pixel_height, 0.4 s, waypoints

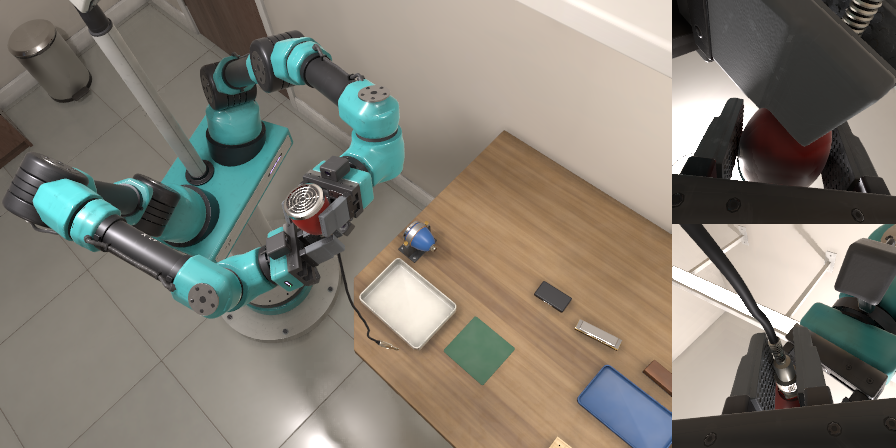R -139 802 408, 93 -31 21, -17 16 97, 18. L -161 734 412, -54 -33 -78, 84 -21 -50, 60. Camera 1396, -14 87 47, 99 16 0

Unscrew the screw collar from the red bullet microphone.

R331238593509546495482 L308215662499500500490
